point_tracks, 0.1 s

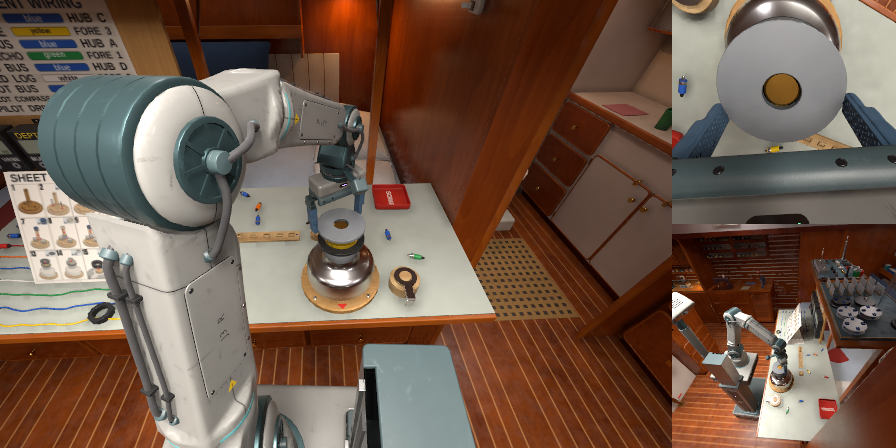R 2 -15 658, 0 72 69, -85 37 -39, 109. Base. Head -89 43. Camera 653, 0 -73 -68
0: (336.1, 172.7, 0.575)
1: (358.5, 207.0, 0.683)
2: (311.4, 226.9, 0.633)
base: (0.000, 0.000, 0.000)
head: (-1.550, 0.752)

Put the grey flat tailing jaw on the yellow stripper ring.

0: (336.0, 179.7, 0.587)
1: (357.1, 212.7, 0.693)
2: (313.0, 231.9, 0.646)
